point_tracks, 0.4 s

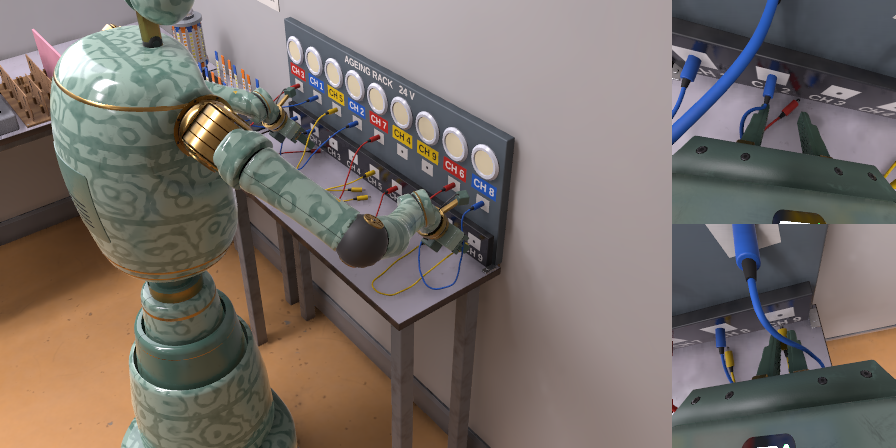R 282 49 1719, 56 37 74, 57 48 -67, 11. L -87 -234 2148, 56 37 74, 58 47 -67, 41. Base. Camera 1149, -5 -80 -60
0: (435.0, 225.3, 1.630)
1: (455.0, 241.2, 1.730)
2: (464.3, 248.0, 1.709)
10: (278.0, 120.3, 2.059)
11: (310.2, 144.4, 2.128)
12: (298.4, 135.9, 2.169)
base: (0.000, 0.000, 0.000)

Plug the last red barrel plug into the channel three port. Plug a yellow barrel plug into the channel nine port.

0: (440.5, 221.8, 1.638)
1: (462.0, 239.1, 1.733)
2: (468.1, 243.6, 1.719)
10: (277.7, 120.0, 2.058)
11: (310.0, 144.0, 2.127)
12: (298.2, 135.4, 2.167)
